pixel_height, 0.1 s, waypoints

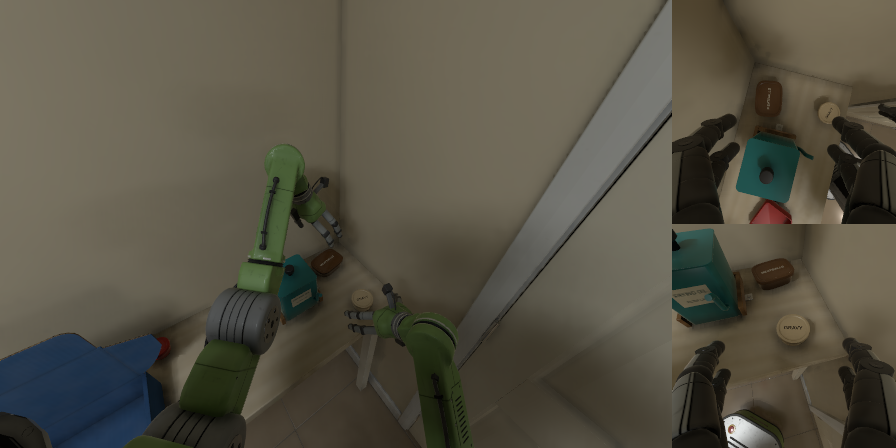R 106 625 370, -27 71 65, 92 0 39, 126, tips 18 -74 147, 18 74 147, -18 74 147, -18 -74 147. L -50 465 537, 23 94 26, 75 0 -66, 107, tips 18 62 147, 18 -61 146, -18 -61 146, -18 62 147. Base. Camera 741, 0 64 77, 100 0 0

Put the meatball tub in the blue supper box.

R373310116500498500500t500500500i500500500m500500500r500500500 L318228276500499499499t500500500i500500501m500500501r500500500 B538508482
